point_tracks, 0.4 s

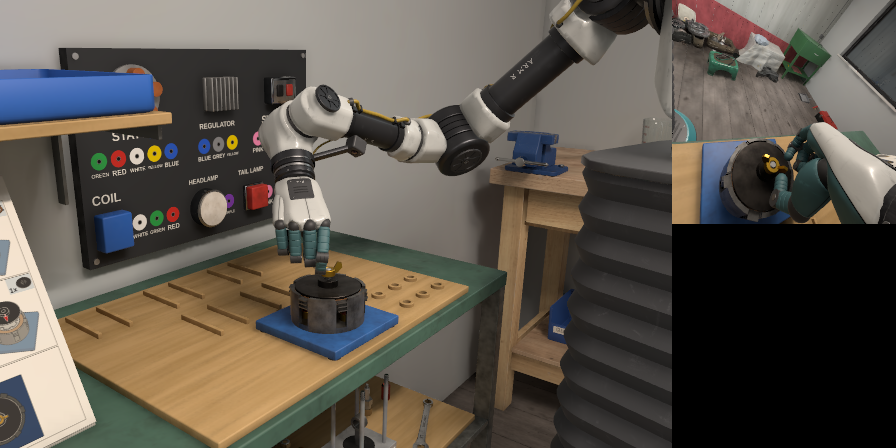R -28 70 869, 5 98 21, 19 20 -96, 10, tips 18 29 107, 17 65 108, 6 43 74, -10 40 66, -22 39 59. Base. Camera 405, 1 -96 -27
0: (310.2, 189.2, 0.844)
1: (313.8, 269.7, 0.884)
2: (317.1, 275.4, 0.855)
3: (0.018, 0.029, 0.107)
4: (0.017, 0.065, 0.108)
5: (0.006, 0.043, 0.074)
6: (-0.010, 0.040, 0.066)
7: (-0.022, 0.039, 0.059)
base: (0.000, 0.000, 0.000)

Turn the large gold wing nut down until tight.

0: (310.1, 179.7, 0.841)
1: (313.7, 261.0, 0.880)
2: (317.0, 266.4, 0.852)
3: (0.018, 0.030, 0.107)
6: (-0.010, 0.040, 0.065)
7: (-0.021, 0.039, 0.059)
